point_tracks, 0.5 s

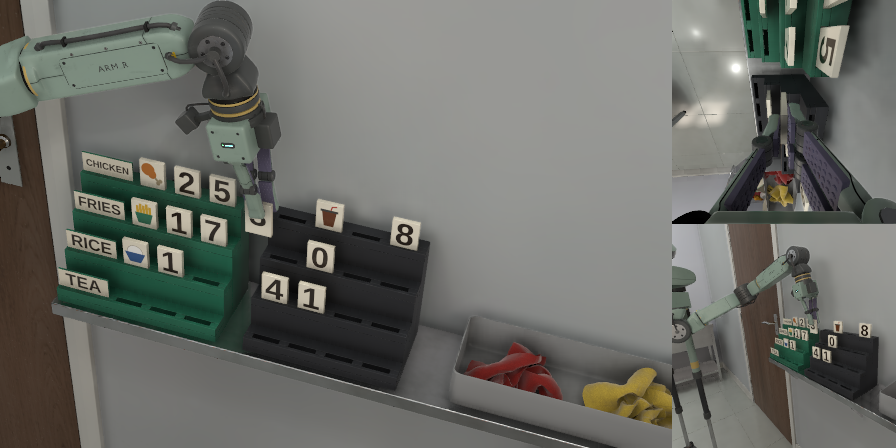R -104 -28 1359, 13 78 61, 31 -62 73, 6. Camera 1782, 6 -80 -60
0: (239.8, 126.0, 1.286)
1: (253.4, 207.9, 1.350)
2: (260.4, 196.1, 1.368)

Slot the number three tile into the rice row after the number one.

0: (183.3, 169.2, 1.308)
1: (199.0, 247.2, 1.372)
2: (205.0, 238.0, 1.387)
